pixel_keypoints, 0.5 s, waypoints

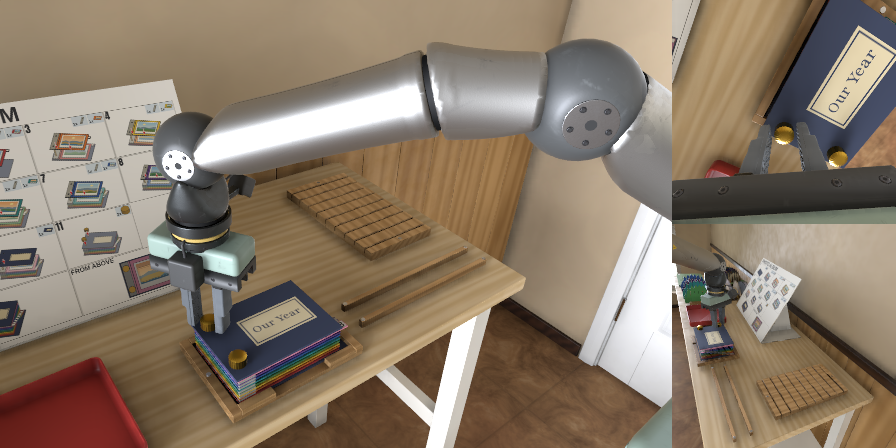R -156 114 676, -5 84 54, 95 21 -24, 27. Camera 536, 6 -84 -53

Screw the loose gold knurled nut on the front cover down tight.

R365516500356650470389625528
